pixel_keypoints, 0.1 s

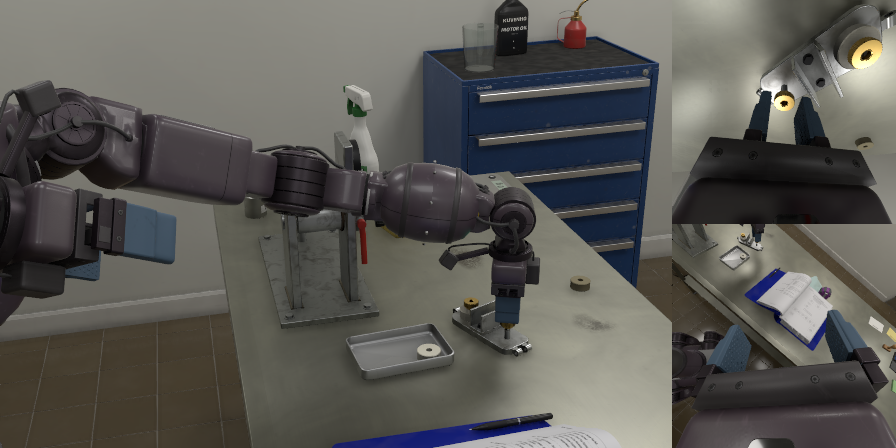R -176 20 725, 67 18 72, 74 -17 -65, 94. L 286 143 1472, 4 92 40, 22 -39 89, 31. Camera 800, -4 -92 -40

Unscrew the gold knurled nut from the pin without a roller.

R149494500 L672529499677617496662635503
